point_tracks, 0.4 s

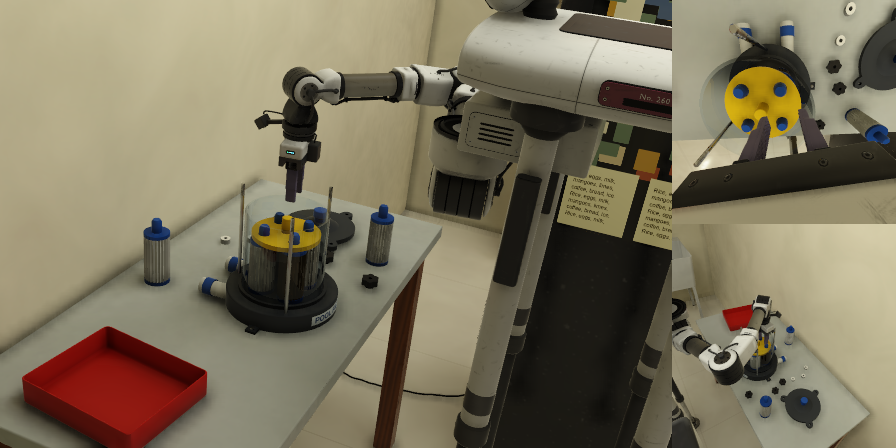R -87 -68 1584, -10 89 45, 21 -42 88, 40. Base. Camera 880, 9 -90 -43
0: (297.6, 135.8, 1.530)
1: (289.1, 196.0, 1.557)
2: (296.8, 184.9, 1.610)
base: (0.000, 0.000, 0.000)

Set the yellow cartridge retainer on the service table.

0: (291.6, 153.3, 1.508)
1: (283.0, 214.2, 1.533)
2: (291.3, 202.7, 1.587)
